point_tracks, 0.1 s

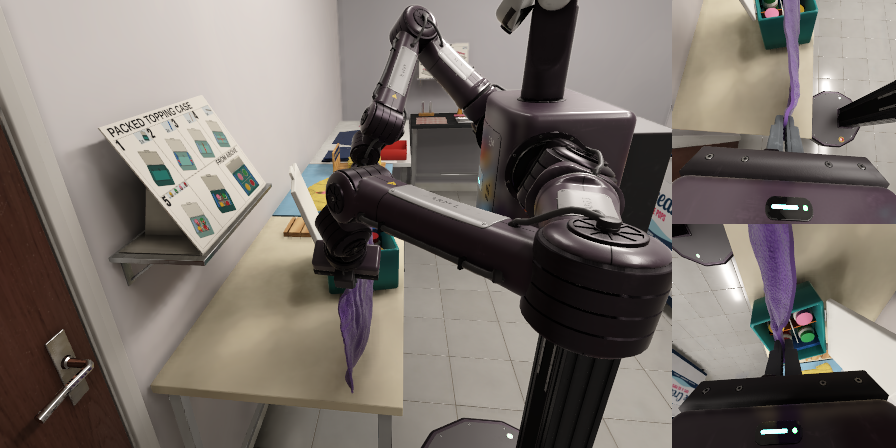R 77 -38 1068, 4 64 77, -99 -8 12, 3. L 26 108 767, 8 49 87, 99 8 -13, 3. Base. Camera 736, -5 -90 -43
0: (364.4, 175.7, 0.976)
1: (368.1, 209.1, 1.067)
2: (359.6, 208.4, 1.069)
10: (345.3, 253.0, 0.663)
11: (354.5, 280.3, 0.766)
12: (342.8, 279.0, 0.769)
base: (0.000, 0.000, 0.000)

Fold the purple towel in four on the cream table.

0: (364.3, 175.7, 0.976)
1: (367.6, 209.0, 1.067)
2: (360.1, 208.5, 1.069)
10: (345.2, 253.0, 0.663)
11: (353.9, 280.1, 0.766)
12: (343.5, 279.1, 0.769)
